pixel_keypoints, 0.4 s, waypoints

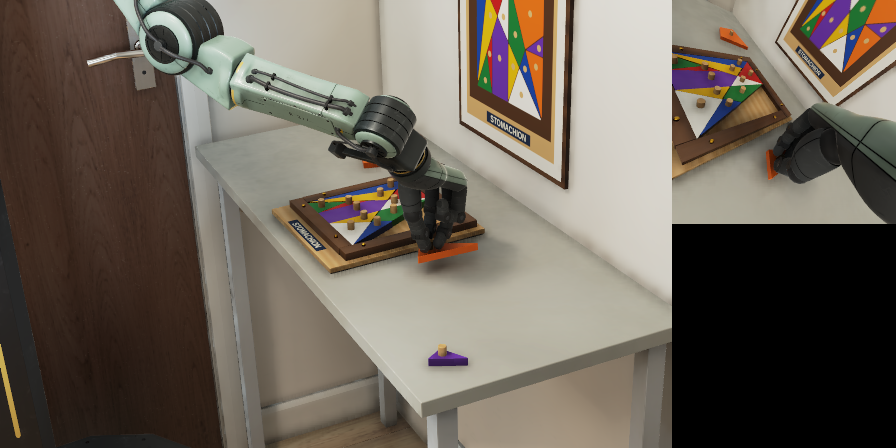R 144 23 1743, 6 90 43, 62 -37 69, 1, tips 19 47 148, 31 67 150, 8 67 150, -14 49 72. Base. Camera 834, -6 -90 -43

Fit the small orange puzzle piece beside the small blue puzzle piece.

R583387502581496504590491500t500507498i499497499m500498499r500501497 B500500500
